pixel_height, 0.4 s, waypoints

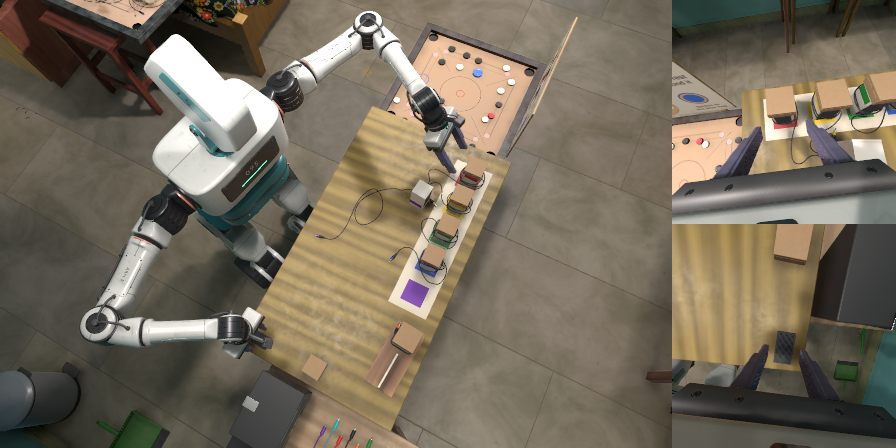R -332 1365 112, 0 100 0, -50 0 -87, 56. L 289 1295 648, 46 86 -24, -46 0 -89, 81. Base. Camera 1416, -7 95 32, 100 7 0

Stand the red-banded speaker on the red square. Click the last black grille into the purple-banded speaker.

R255336051 L443159153511505518486 B500500500
